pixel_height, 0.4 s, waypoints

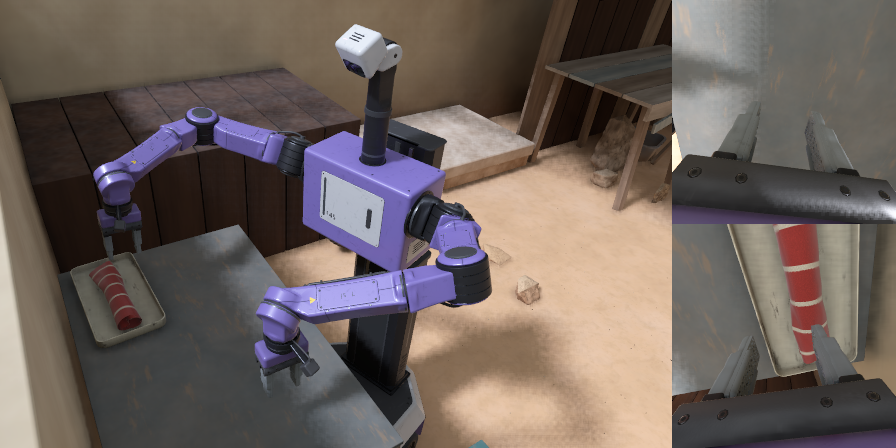R -509 857 1063, -5 100 -4, -84 -7 -53, 59. L -61 874 674, 0 100 0, -86 0 -50, 50. Base. Camera 993, 3 57 82, 100 -6 0

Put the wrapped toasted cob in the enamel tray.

R128236161504503494535 L281382119 B500500500
